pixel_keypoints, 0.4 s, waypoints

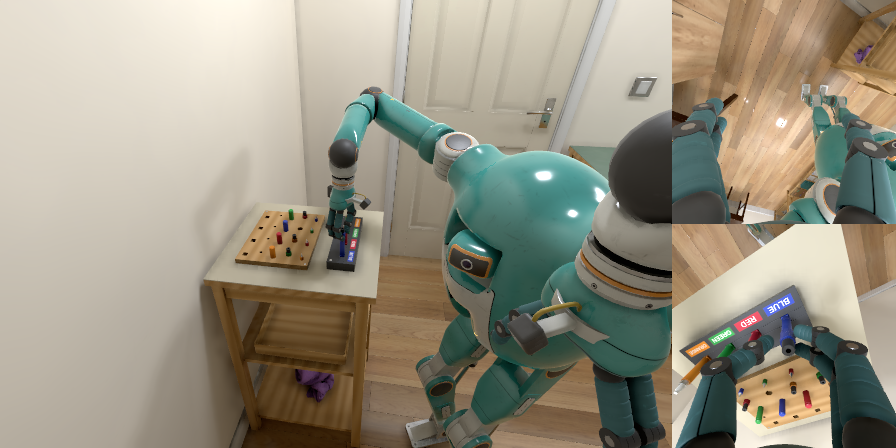R 19 22 986, 0 83 55, -56 46 -69, 21, tips 0 -20 146, 12 19 147, -12 18 147. L 206 163 333, 1 83 56, -26 -54 80, 126, tips 0 75 145, 12 -74 147, -12 -74 147. Base. Camera 1525, -1 -83 -55

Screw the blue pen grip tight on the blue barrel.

R506454500508506497503514503t500505500i500496500m500495500 L765622501664663500783871500 B500500500
